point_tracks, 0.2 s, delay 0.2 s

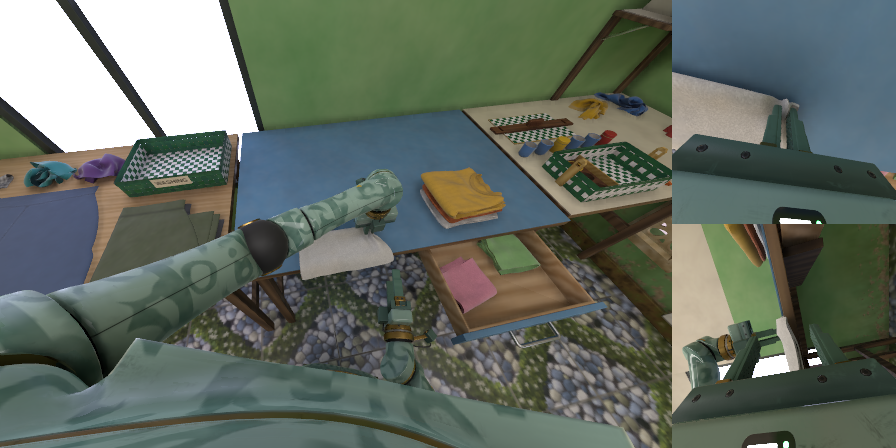R 157 155 619, 6 -80 59, 0 59 80, 70. L 102 18 689, -2 46 89, 98 -16 10, 9. Base. Head 9 54. Camera 1371, 0 -58 -81
0: (396.5, 325.9, 0.547)
1: (395.5, 272.4, 0.583)
2: (388.8, 285.2, 0.655)
10: (374.9, 208.5, 0.583)
11: (372.6, 228.1, 0.690)
12: (363.5, 229.6, 0.687)
base: (0.000, 0.000, 0.000)
head: (0.151, 0.949)

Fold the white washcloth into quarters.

0: (391.3, 305.2, 0.574)
1: (390.0, 256.7, 0.616)
2: (385.3, 268.0, 0.674)
10: (374.0, 209.3, 0.586)
11: (371.2, 229.0, 0.694)
12: (362.9, 230.4, 0.691)
